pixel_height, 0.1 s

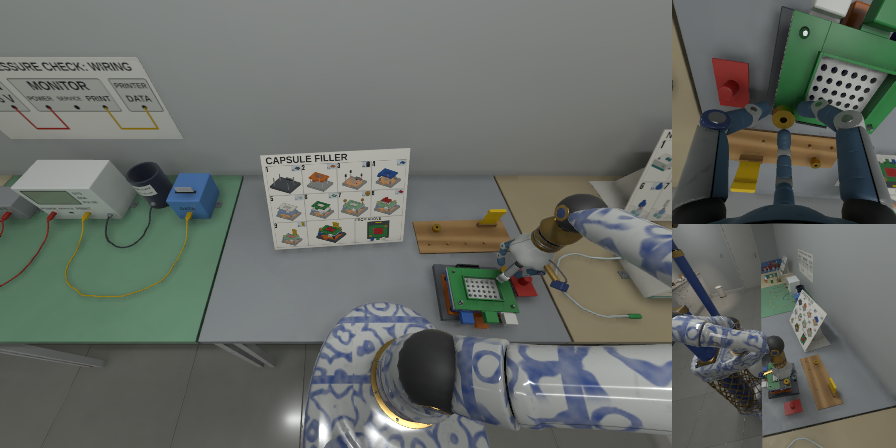R 456 642 299, 0 100 0, -94 0 35, 37, tips 0 -27 146, 23 13 147, -23 13 147. Base. Head 0 55. Camera 750, 0 82 57, 100 0 0

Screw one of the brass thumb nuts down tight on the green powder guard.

R507270106500441499501i500500500m500500500 B500500500
